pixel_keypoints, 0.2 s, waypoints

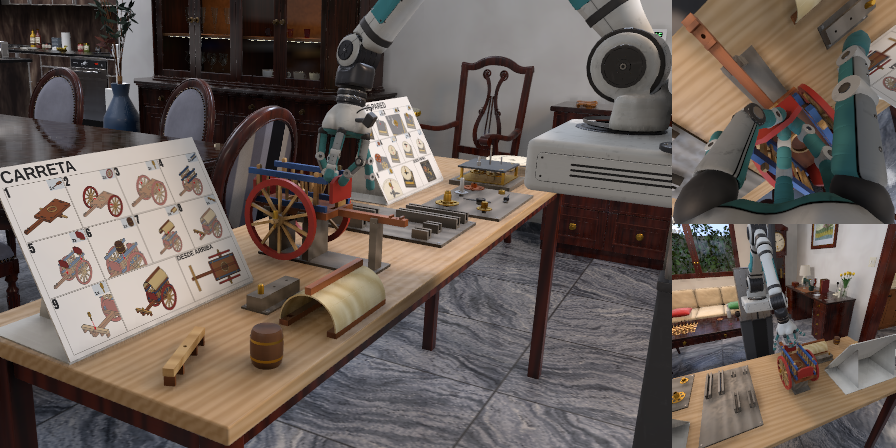R 4 -91 1414, -16 99 4, -86 -16 48, 4, tips 0 -9 146, 95 -31 143, 6 9 146, -6 9 147, -89 -29 146. Base. Camera 1276, 3 -96 -27

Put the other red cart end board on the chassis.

R509343501505433501493429503t500521484i505498496m489484488r512481485l500500500 B500500500
